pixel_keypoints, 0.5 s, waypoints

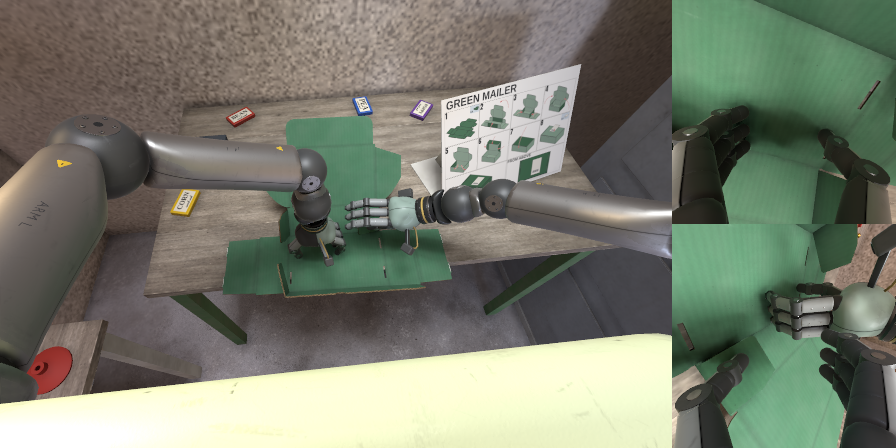R 65 -6 768, -83 15 54, -56 -23 -79, 82, tips 0 -50 144, 23 50 147, 0 50 146, -23 50 146. L -48 64 805, 0 46 89, -95 27 -15, 79, tips 0 49 145, 23 -47 146, 0 -48 146, -23 -48 146. Base. Head -6 58. Camera 1539, 0 -52 -85

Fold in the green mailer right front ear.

R615494480572512485554498473t500499501i500500500m500500500r500500500 L478509517462547515498531516t500500500i500492501m500500500r500500500 B500500500 E499500
